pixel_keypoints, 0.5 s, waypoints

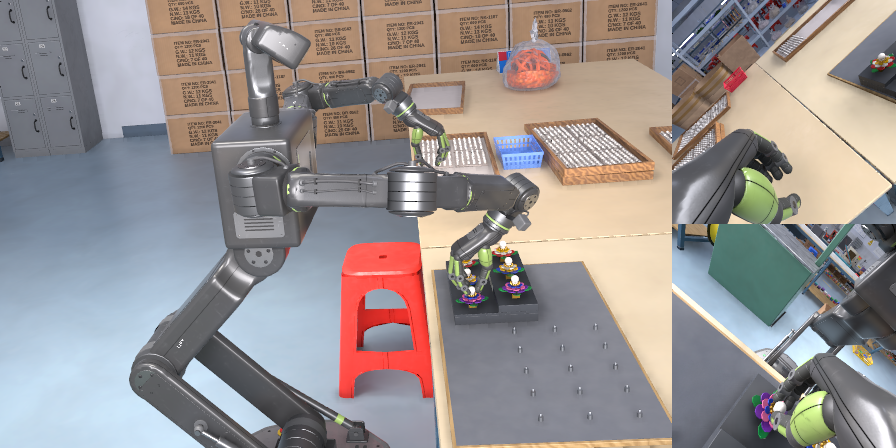R 285 134 1684, 9 93 34, -100 10 0, 7, tips 14 35 124, 21 58 126, 4 57 125, -13 53 122, -27 54 109. L 249 -168 2127, 8 93 36, -98 1 20, 25, tips 15 -27 125, 21 -66 125, 4 -67 125, -13 -67 122, -28 -69 109. Base. Camera 815, -9 -93 -35

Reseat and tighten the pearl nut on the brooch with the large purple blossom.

R631516498636597493629593503t505519493i499488496m500496498r500500500l500500500 L590338500582405500602404499t500500500i500500500m500500500r500500500l500500500 B500500500
